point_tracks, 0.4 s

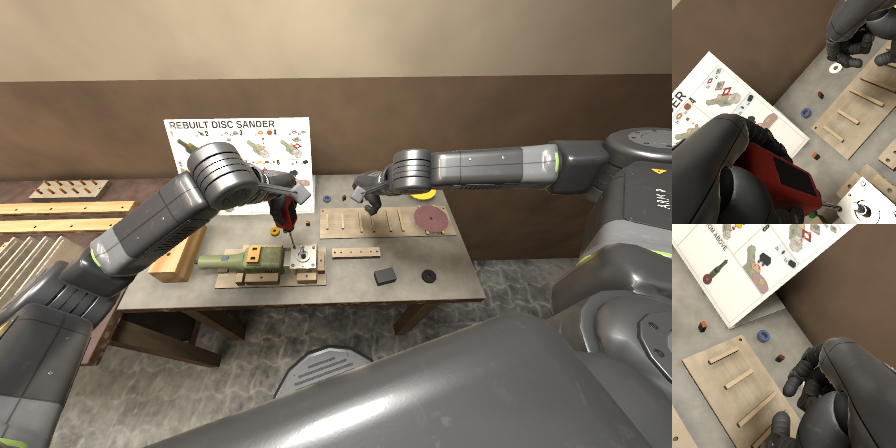R 77 -47 639, 0 59 81, -46 -72 52, 7, tips 17 31 106, 18 63 108, 6 43 74, -10 40 66, -22 39 59. L -111 -28 539, 1 59 81, -26 78 -57, 36, tips 11 -20 124, 20 -71 126, 4 -72 126, -12 -72 121, -28 -67 109. Base. Head -17 53. Camera 640, 0 -59 -81
0: (368.7, 171.5, 0.542)
1: (366.1, 208.8, 0.632)
2: (360.9, 202.1, 0.646)
3: (0.017, 0.031, 0.106)
4: (0.018, 0.063, 0.108)
5: (0.006, 0.043, 0.074)
6: (-0.010, 0.040, 0.066)
7: (-0.022, 0.039, 0.059)
10: (275.5, 170.2, 0.442)
11: (281.7, 220.3, 0.523)
12: (291.0, 201.9, 0.555)
13: (0.011, -0.020, 0.124)
14: (0.020, -0.071, 0.126)
15: (0.004, -0.072, 0.126)
16: (-0.012, -0.072, 0.121)
17: (-0.028, -0.067, 0.109)
base: (0.000, 0.000, 0.000)
head: (-0.304, 0.933)

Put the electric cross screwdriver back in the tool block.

0: (368.7, 171.6, 0.542)
1: (366.1, 208.9, 0.632)
2: (361.0, 202.1, 0.646)
4: (0.018, 0.062, 0.108)
7: (-0.021, 0.039, 0.059)
10: (274.2, 167.2, 0.435)
11: (282.3, 215.5, 0.521)
12: (288.6, 201.8, 0.544)
13: (0.017, -0.057, 0.111)
14: (0.020, -0.052, 0.120)
15: (0.004, -0.061, 0.122)
16: (-0.011, -0.064, 0.119)
